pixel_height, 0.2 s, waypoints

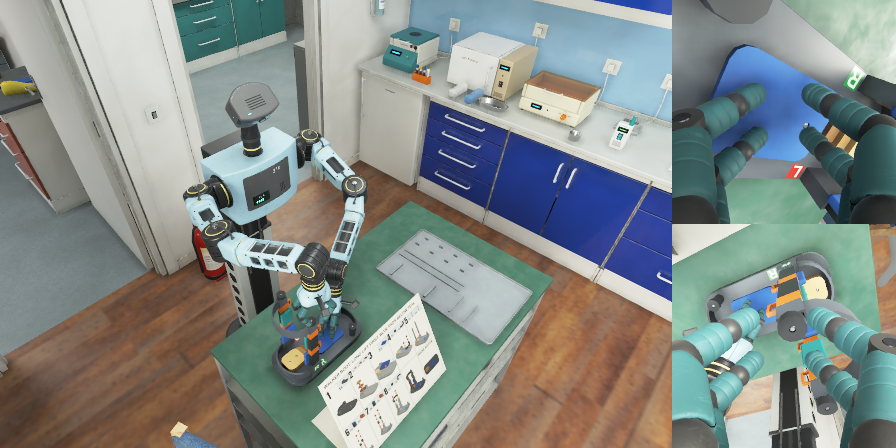R -64 984 724, -2 100 4, -92 0 -40, 32, tips 18 -24 131, 19 24 131, -19 24 131, -19 -24 131. L -32 1253 853, -11 89 -44, -21 -45 -87, 24, tips 19 20 132, 19 -20 131, -19 -20 131, -19 20 131. Base. Camera 1314, 0 67 74, 100 1 0

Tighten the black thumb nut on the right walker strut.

R313313329499456499501t500500501i500500500m500501500r500500500 L328331055500500500512i500488503m500489502r500500500 B500500500
